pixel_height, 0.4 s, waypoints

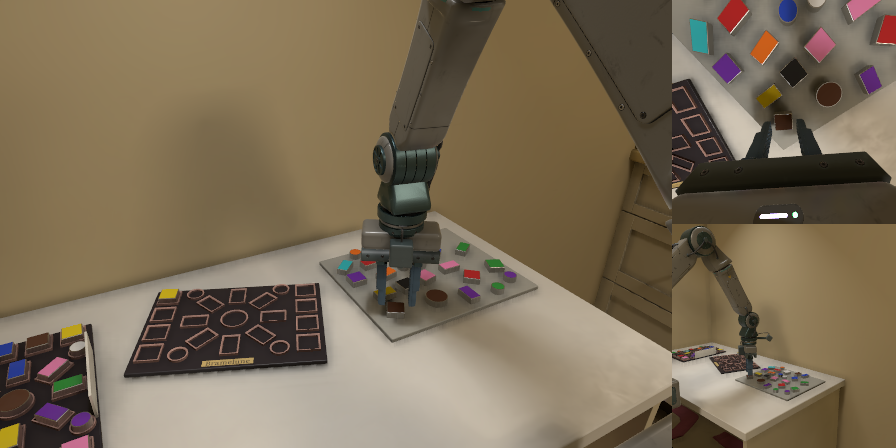R 91 427 605, 0 100 -1, 100 0 -9, 35. Base. Camera 469, 0 45 89, 100 1 0

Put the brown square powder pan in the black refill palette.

R395303026 B500500500
